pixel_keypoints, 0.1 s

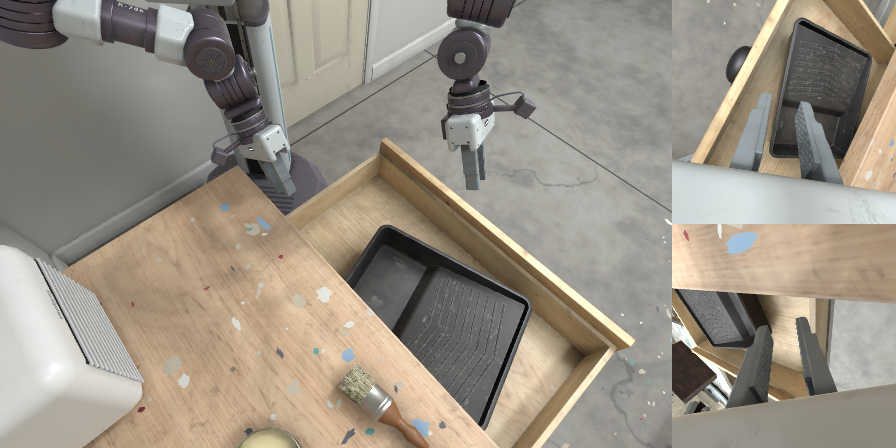R -98 -62 762, 35 78 52, -64 -20 74, 27. L 252 -70 683, 26 83 49, -53 54 -65, 28. Camera 785, 0 -50 -86

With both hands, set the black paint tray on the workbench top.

R431383522464464515452459517 L641390499641491512648468508
